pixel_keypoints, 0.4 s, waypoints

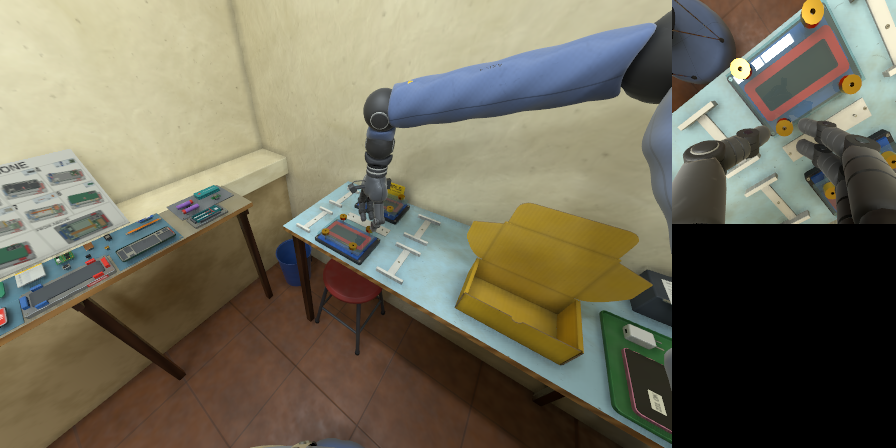R 119 -12 768, 1 76 64, -24 -62 74, 35, tips 0 -30 177, 15 27 178, -15 28 178. Base. Camera 580, 0 -76 -64

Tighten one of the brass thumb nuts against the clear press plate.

R537447498537502493530484503t500499500i500501500m500500500 B500500500
